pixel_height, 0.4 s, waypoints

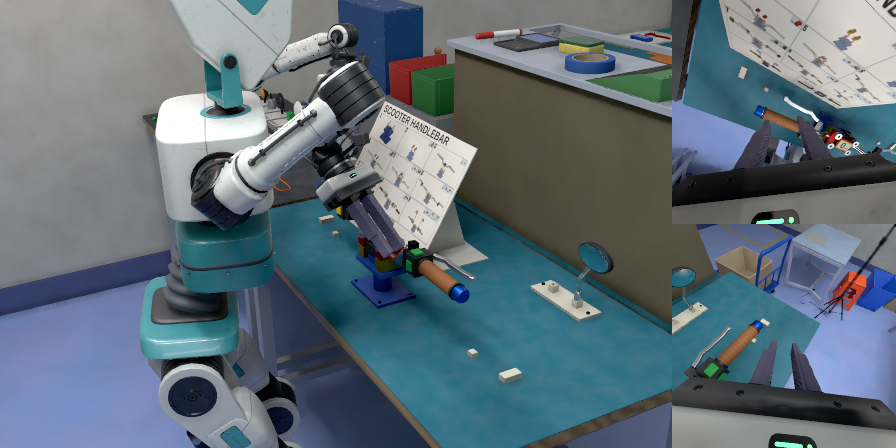R 72 672 1367, 53 72 -45, -62 -3 -78, 26. L -10 650 1943, -3 98 -18, 87 -6 -48, 49. Base. Camera 930, -2 41 91, 100 5 0

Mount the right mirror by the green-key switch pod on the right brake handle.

R390246257500500500500 L343140280500500500500 B500500368
